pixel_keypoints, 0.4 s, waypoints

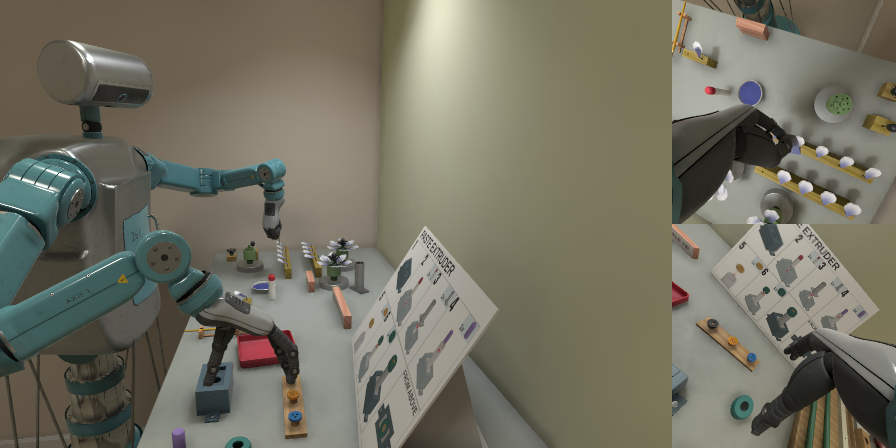R -128 224 641, -1 97 22, 99 -3 17, 96, tips 15 -12 123, 21 106 124, 4 106 125. L -191 24 1438, 22 49 84, 20 -87 45, 0, tips 21 -58 117, 20 -68 126, 5 -35 77. Base. Camera 1356, 1 -97 -22

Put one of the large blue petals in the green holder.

R411611500 L429480515423504512425511512t500498499i500504499m500501500
